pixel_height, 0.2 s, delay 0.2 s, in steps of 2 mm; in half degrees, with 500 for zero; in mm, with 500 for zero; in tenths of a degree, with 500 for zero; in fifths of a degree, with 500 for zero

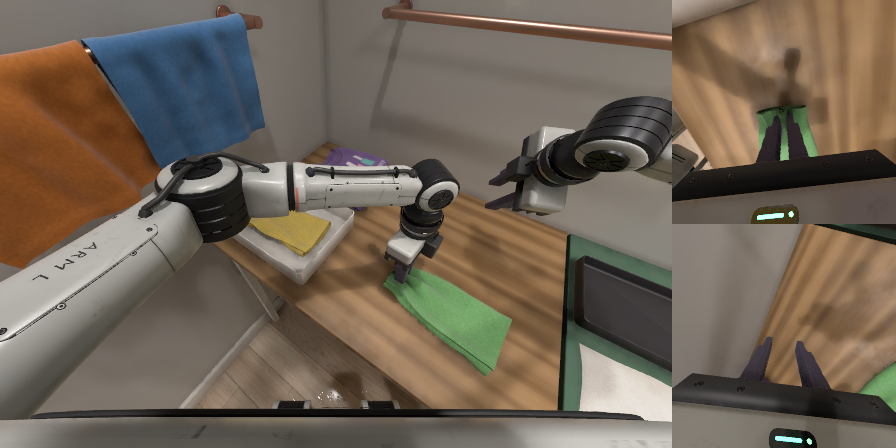R 353 341 374, 15 82 55, -22 57 -79, 44. L 155 478 249, 6 100 -4, 66 0 75, 11. Base. Head 0 50. Camera 1280, 0 77 64, 100 0 0

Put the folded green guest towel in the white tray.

R494193470 L400268410500499501494 B500500500
